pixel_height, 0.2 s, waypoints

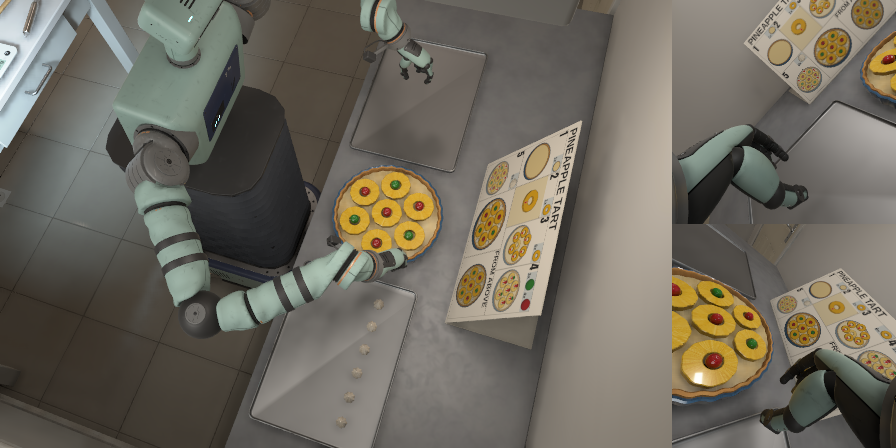R 7 1202 394, 0 100 0, 92 0 38, 24, tips 13 15 105, 13 66 105, 5 37 62. L 88 1158 864, -1 100 0, -95 0 32, 24, tips 13 -14 105, 13 -65 106, 5 -37 62. Base. Camera 1293, -9 92 39, 100 9 0

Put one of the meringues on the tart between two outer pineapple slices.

R381290064500476500497t500501499i500496500m500500500 L416077135500500500499t501500500i500499500m500500499 B501501500
